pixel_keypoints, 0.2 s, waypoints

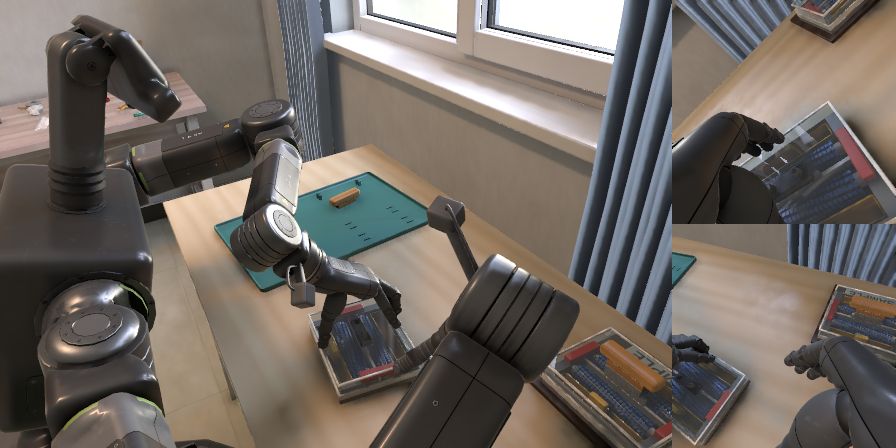R 121 142 576, -44 51 74, 83 -10 55, 96, tips 15 -12 123, 21 106 124, 4 106 125, -13 107 122, -28 104 102. L 36 160 778, 12 83 54, -94 26 -20, 96, tips 14 12 123, 21 -104 125, 4 -103 124, -13 -105 121, -28 -103 103. Base. Camera 600, -9 -84 -53

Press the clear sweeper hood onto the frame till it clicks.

R683626500569707500642671500 L517555495486667494557635496t503496501i500499500m502496503r500500500l500500500 B500500500
